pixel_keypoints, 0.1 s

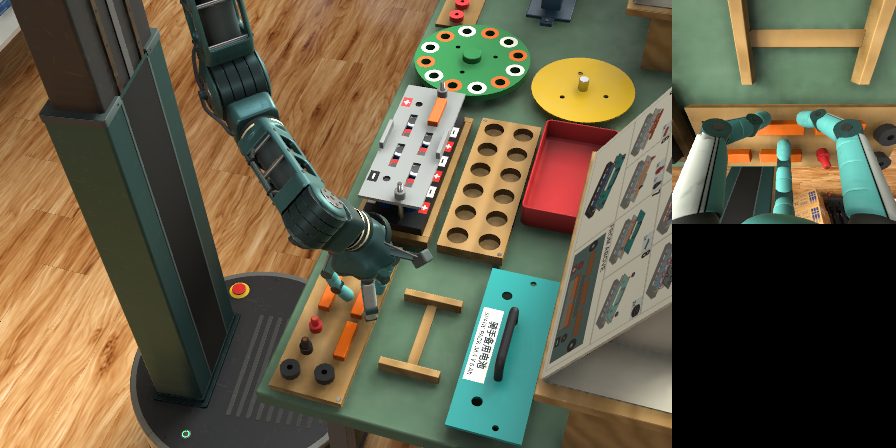R 43 110 1357, 7 67 74, -76 52 -39, 36, tips 0 -27 153, 23 13 153, -23 13 153. Base. Camera 1114, -8 -67 -74

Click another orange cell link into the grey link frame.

R523534505542595505513627504t500500500i500500500m500500500 B500500500
